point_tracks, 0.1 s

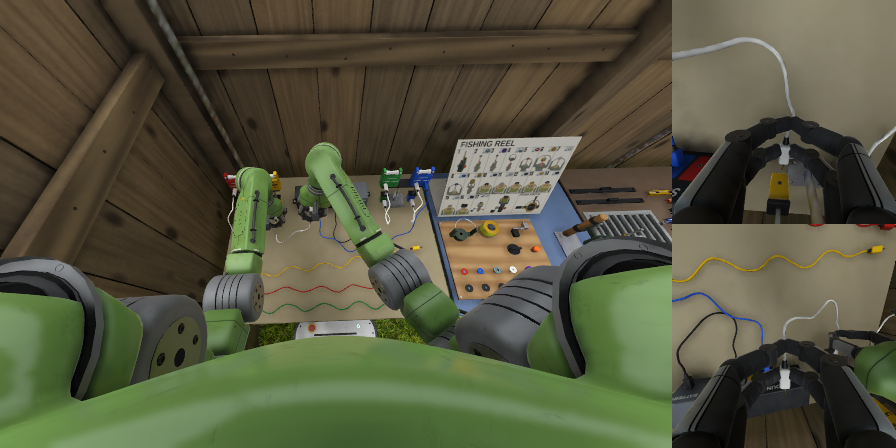R -82 -34 751, -21 44 87, -98 -6 -21, 0, tips 19 -2 145, 18 6 147, -18 11 146, -18 -10 146. L -224 -10 849, 0 41 91, -99 10 -5, 0, tips 18 12 144, 18 3 143, -18 -9 145, -18 13 145. Base. Camera 813, 0 -45 -89
0: (315.2, 192.5, 0.646)
1: (313.3, 212.9, 0.753)
2: (307.2, 212.5, 0.748)
3: (0.019, -0.002, 0.145)
4: (0.018, 0.006, 0.147)
5: (-0.018, 0.011, 0.146)
6: (-0.018, -0.010, 0.146)
10: (266.3, 204.7, 0.739)
11: (272.5, 220.5, 0.848)
12: (277.9, 219.9, 0.849)
13: (0.018, 0.012, 0.144)
14: (0.018, 0.003, 0.143)
15: (-0.018, -0.009, 0.145)
16: (-0.018, 0.013, 0.145)
base: (0.000, 0.000, 0.000)

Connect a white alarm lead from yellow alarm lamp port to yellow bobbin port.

0: (315.2, 191.2, 0.651)
1: (313.3, 211.7, 0.757)
2: (307.3, 211.3, 0.753)
3: (0.018, 0.034, 0.115)
4: (0.018, -0.046, 0.094)
5: (-0.018, -0.039, 0.100)
6: (-0.018, 0.040, 0.099)
10: (266.7, 203.7, 0.744)
11: (272.8, 219.6, 0.853)
12: (278.1, 219.0, 0.854)
13: (0.018, -0.023, 0.119)
14: (0.018, 0.045, 0.098)
15: (-0.018, 0.040, 0.101)
16: (-0.018, -0.039, 0.101)
base: (0.001, 0.000, 0.000)
